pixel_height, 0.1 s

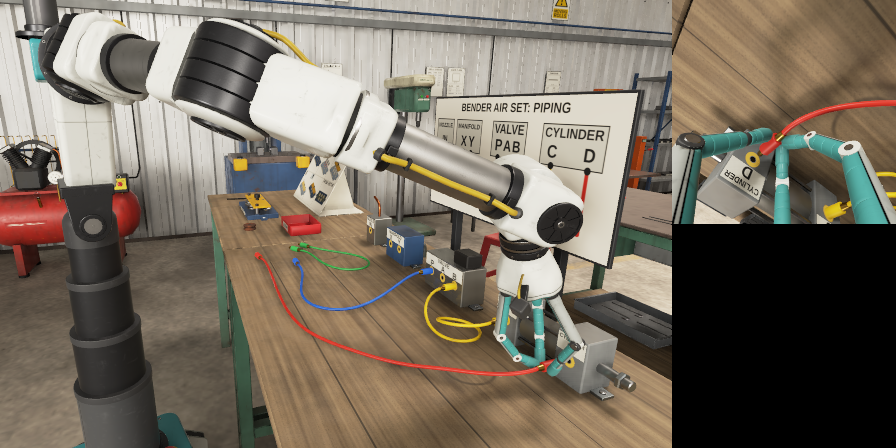R 308 374 571, 28 95 17, -52 0 86, 7, tips 0 -21 198, 2 2 198, -5 1 200. Camera 419, 0 27 96, 100 0 0

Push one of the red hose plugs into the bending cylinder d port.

R536360046500500500511t500512497i483490492m522490490
